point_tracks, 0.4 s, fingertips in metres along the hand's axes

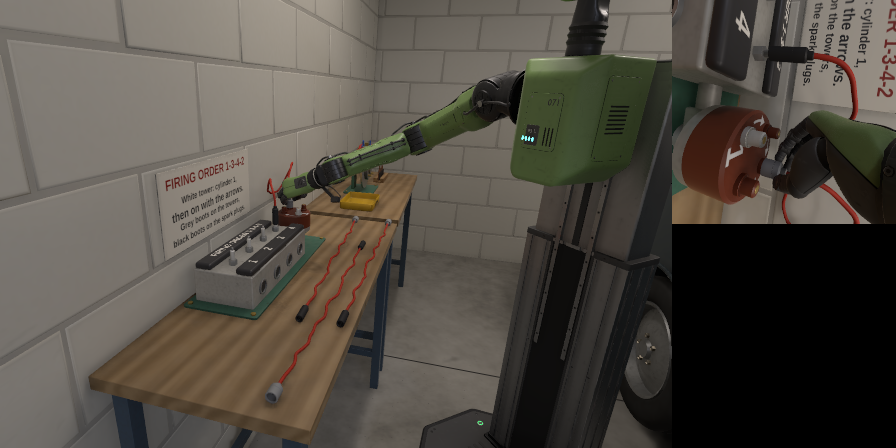R -155 -83 1375, -29 27 92, -94 10 -32, 12, tips 13 31 125, 24 62 125, 6 55 124, -10 41 60. Base. Camera 516, 3 -95 -32
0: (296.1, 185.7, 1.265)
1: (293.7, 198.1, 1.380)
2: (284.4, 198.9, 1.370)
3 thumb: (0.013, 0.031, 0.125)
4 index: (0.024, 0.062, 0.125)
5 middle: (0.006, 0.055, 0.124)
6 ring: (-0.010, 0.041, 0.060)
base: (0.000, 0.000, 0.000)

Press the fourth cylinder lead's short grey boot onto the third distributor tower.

0: (295.5, 184.7, 1.266)
1: (291.9, 197.3, 1.379)
2: (286.1, 197.7, 1.373)
3 thumb: (0.016, 0.041, 0.123)
4 index: (0.023, 0.059, 0.124)
5 middle: (0.006, 0.052, 0.124)
6 ring: (-0.010, 0.041, 0.062)
